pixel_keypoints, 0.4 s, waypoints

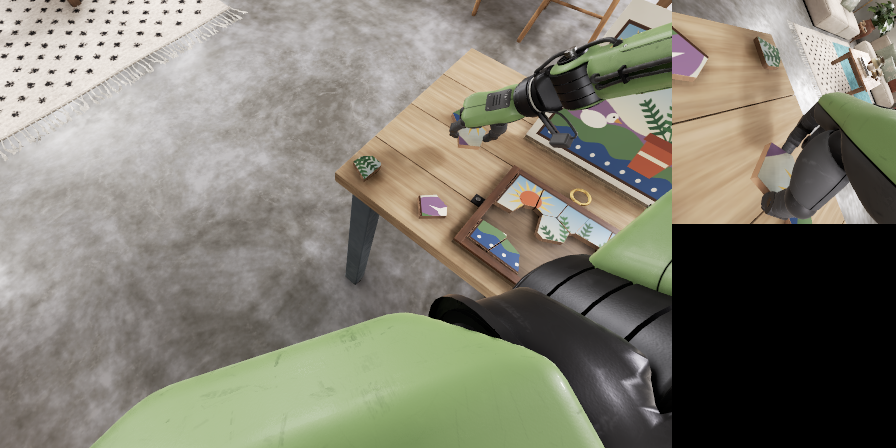R 281 -184 683, 14 15 98, -97 -17 17, 30, tips 15 16 124, 15 77 125, 6 44 63, -10 43 56. Base. Head -17 64. Camera 603, 0 -43 -90

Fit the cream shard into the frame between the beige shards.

R627340501625390497607394492t501512498i501490499m500500500r500499501 B500500500
